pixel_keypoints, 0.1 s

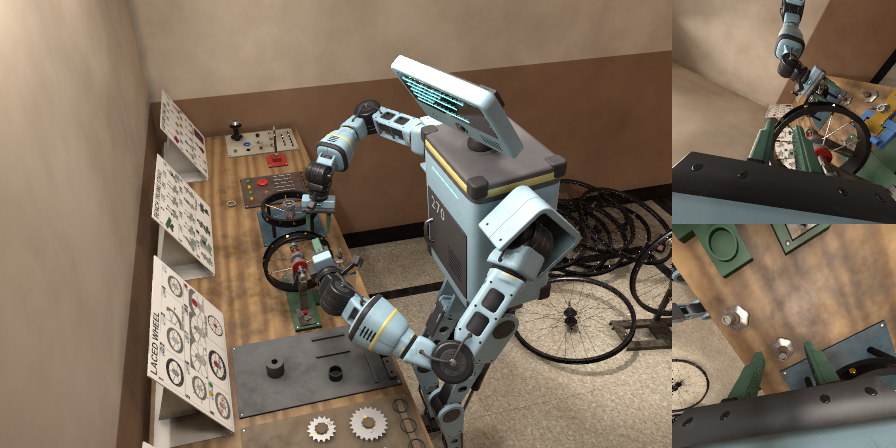R -61 17 1860, -3 87 49, -100 -4 1, 55. L -50 64 1482, -25 -56 79, 25 75 61, 25. Base. Camera 1166, -1 -82 -58

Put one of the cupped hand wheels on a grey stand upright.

R482461505493504509472505508 L495576503487542503480527503 B500500500
